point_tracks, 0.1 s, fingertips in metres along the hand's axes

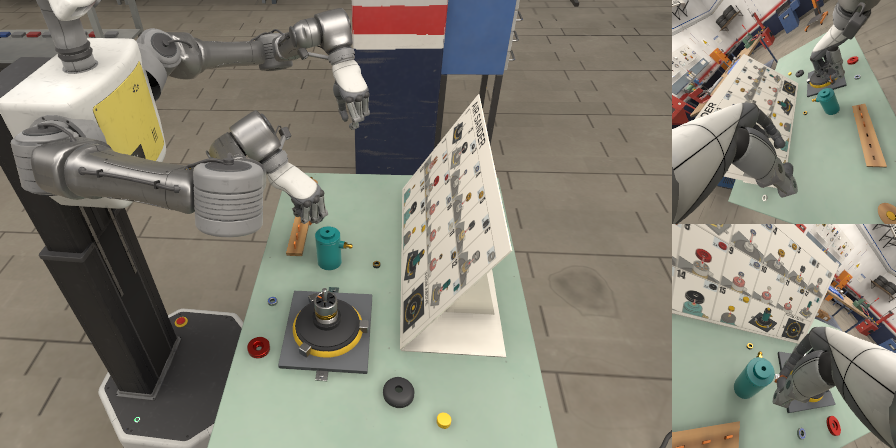R -59 -7 1175, 8 76 65, 80 34 -49, 0, tips 19 43 122, 19 58 124, 7 49 68, -11 46 60. L 33 -252 1307, 5 75 66, -42 -59 69, 14, tips 16 -29 122, 18 -72 124, 7 -47 80, -11 -43 72. Base. Camera 910, -4 -75 -66
0: (302.6, 176.6, 1.096)
1: (305.4, 218.3, 1.179)
2: (312.3, 221.2, 1.170)
3 thumb: (0.019, 0.043, 0.122)
4 index: (0.019, 0.058, 0.124)
5 middle: (0.007, 0.049, 0.068)
6 ring: (-0.011, 0.046, 0.060)
10: (346.5, 78.1, 1.227)
11: (345.1, 119.6, 1.319)
12: (351.0, 125.8, 1.295)
13 thumb: (0.016, -0.029, 0.122)
14 index: (0.018, -0.072, 0.124)
15 middle: (0.007, -0.047, 0.080)
16 ring: (-0.011, -0.043, 0.072)
base: (0.000, 0.000, 0.000)

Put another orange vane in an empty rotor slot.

0: (306.8, 184.7, 1.058)
1: (309.8, 227.8, 1.139)
2: (315.9, 231.7, 1.127)
3 thumb: (0.019, 0.050, 0.120)
4 index: (0.020, 0.051, 0.120)
6 ring: (-0.011, 0.046, 0.061)
10: (346.4, 78.0, 1.227)
11: (345.0, 119.5, 1.319)
12: (350.8, 125.6, 1.295)
13 thumb: (0.016, -0.030, 0.122)
